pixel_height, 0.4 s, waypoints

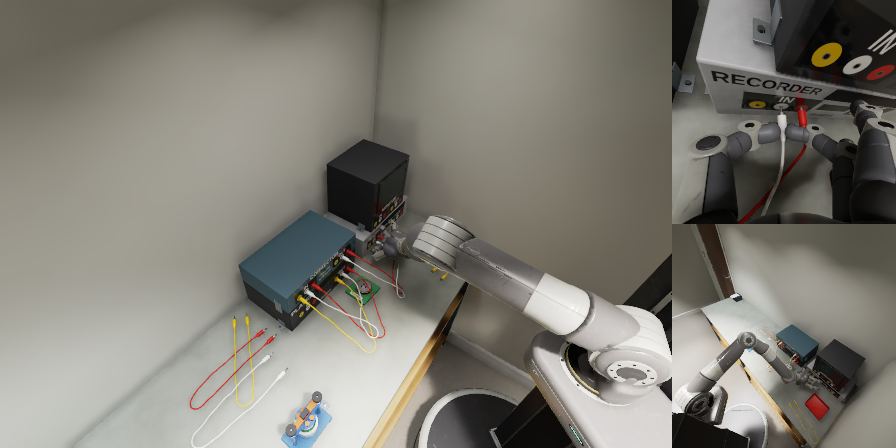R 178 973 969, -35 63 69, 67 -34 65, 4, tips 0 -16 159, 30 95 177, 0 11 161, -30 95 176. Base. Camera 1017, 0 67 75, 100 1 0

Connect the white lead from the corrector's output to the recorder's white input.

R377242045500500500496t500523484i500500500m500465471r500499500 B500500500
